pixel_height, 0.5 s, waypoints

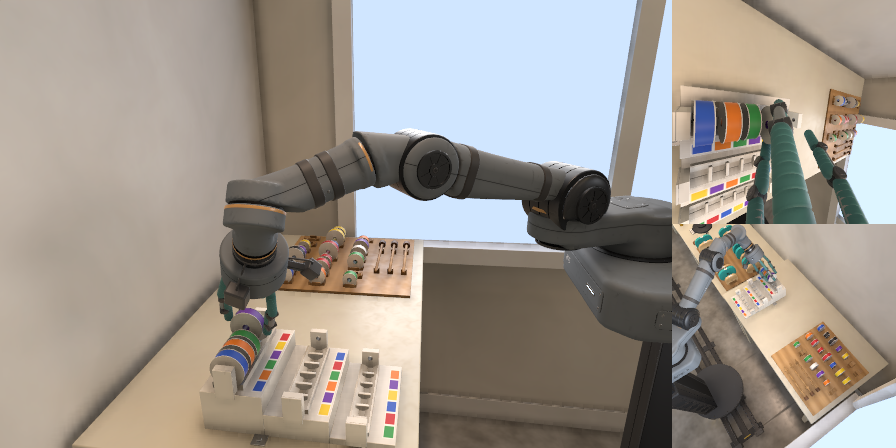R -161 410 731, -18 82 55, -65 -52 56, 69. Base. Camera 556, -1 32 95, 100 3 0

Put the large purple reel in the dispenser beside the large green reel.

R252312142500500500495 B500500500
